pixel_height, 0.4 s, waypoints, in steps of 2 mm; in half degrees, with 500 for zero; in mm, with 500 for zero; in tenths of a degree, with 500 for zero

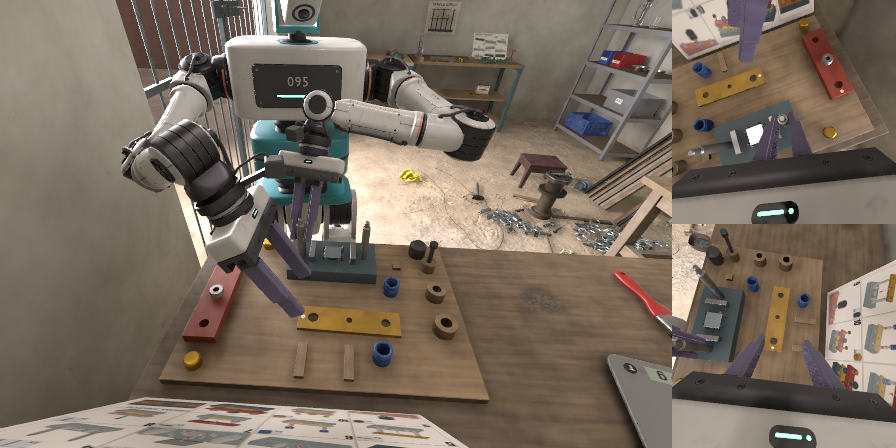R -49 383 337, 49 87 -3, -6 0 -100, 70. L -60 409 508, -13 88 -46, -96 0 27, 18. Base. Camera 1390, 2 60 80, 100 -3 0

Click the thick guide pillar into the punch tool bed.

R297288503500500500501 L300233491500500500515 B500500500
